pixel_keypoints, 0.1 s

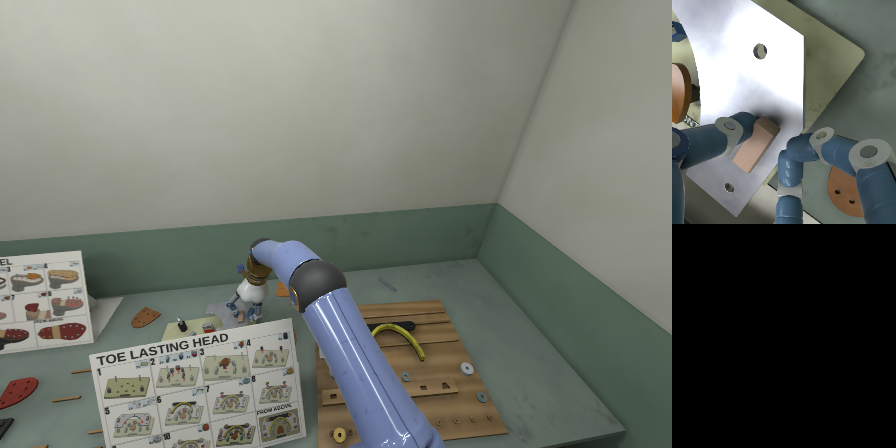R -278 283 846, -33 83 45, 92 18 34, 17, tips 0 -29 146, 4 8 140, -5 9 141. Base. Camera 807, 0 -83 -56

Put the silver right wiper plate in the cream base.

R420590507407631505416632502t500532483i477480477m524480475 B500500500
